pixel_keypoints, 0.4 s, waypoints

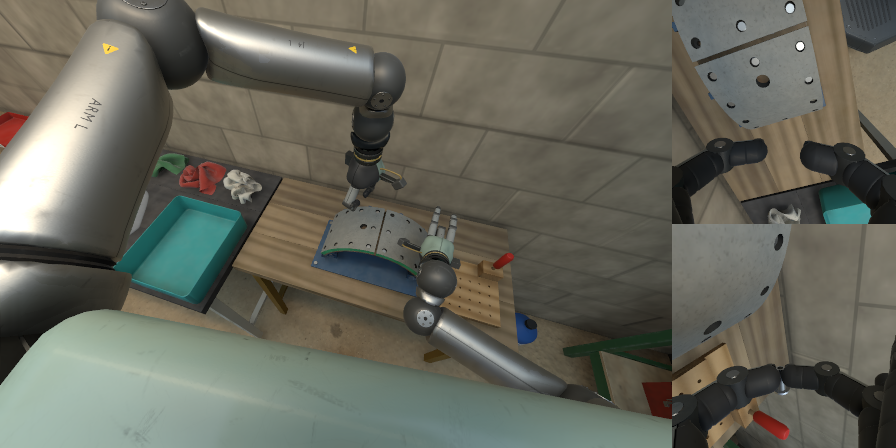R 287 46 708, 35 -29 89, 21 -90 -38, 0, tips 0 -12 129, 23 87 141, 0 6 131, -23 79 145. L 65 -61 637, 0 55 83, -64 64 -42, 22, tips 0 20 129, 23 -103 129, 0 -19 131, -23 -100 131. Base. Head 10 56. Camera 1648, 0 -56 -83

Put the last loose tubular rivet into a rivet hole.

R575550498581521485579512487t500505497i500503498m500491494r500500500 L529412499520470501527458496t500500500i500501500m500500500r500497497 B500500500
